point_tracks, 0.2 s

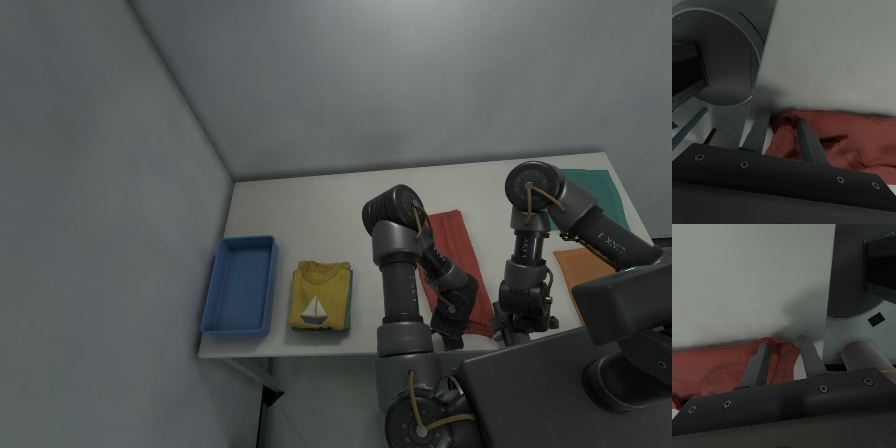R 442 290 1013, 1 45 90, 12 89 -44, 39. L 311 303 1027, 24 41 88, -14 -88 45, 39. Base. Camera 1074, -14 -55 -83
0: (513.9, 319.0, 0.906)
1: (491.9, 317.4, 1.026)
2: (498.6, 339.2, 1.000)
10: (447.6, 324.5, 0.921)
11: (443.3, 321.0, 1.040)
12: (449.2, 342.2, 1.014)
base: (0.000, 0.000, 0.000)

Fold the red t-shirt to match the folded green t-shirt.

0: (514.1, 319.3, 0.905)
1: (492.0, 317.5, 1.026)
2: (498.7, 339.4, 1.000)
10: (447.8, 324.9, 0.921)
11: (443.3, 320.7, 1.040)
12: (449.4, 342.9, 1.013)
